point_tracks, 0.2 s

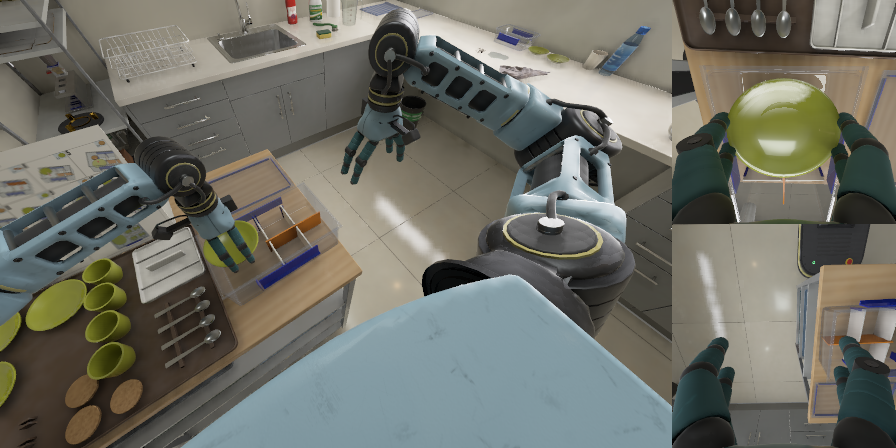R 85 -140 510, 0 56 83, -83 46 -31, 112, tips 19 -66 131, 19 66 131, -19 66 131, -19 -66 131. L -237 40 506, 0 55 83, -58 -68 45, 109, tips 19 62 132, 19 -63 131, -19 -63 132, -19 62 132. Base. Camera 578, 0 -55 -83
0: (381.4, 110.3, 0.411)
1: (394.1, 151.2, 0.531)
2: (348.7, 172.9, 0.490)
3: (0.019, -0.066, 0.131)
4: (0.019, 0.066, 0.131)
5: (-0.019, 0.066, 0.131)
6: (-0.019, -0.066, 0.131)
10: (204.5, 208.3, 0.407)
11: (219.9, 221.3, 0.535)
12: (241.4, 262.2, 0.478)
13: (0.019, 0.062, 0.132)
14: (0.019, -0.063, 0.131)
15: (-0.019, -0.063, 0.132)
16: (-0.019, 0.062, 0.132)
base: (0.000, 0.000, 0.000)

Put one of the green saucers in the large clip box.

0: (381.4, 110.4, 0.410)
1: (394.1, 151.2, 0.531)
2: (348.7, 172.9, 0.490)
10: (208.1, 213.6, 0.419)
11: (223.3, 227.1, 0.545)
12: (242.1, 262.8, 0.493)
13: (0.019, 0.053, 0.134)
14: (0.019, -0.046, 0.135)
15: (-0.019, -0.047, 0.135)
16: (-0.019, 0.046, 0.135)
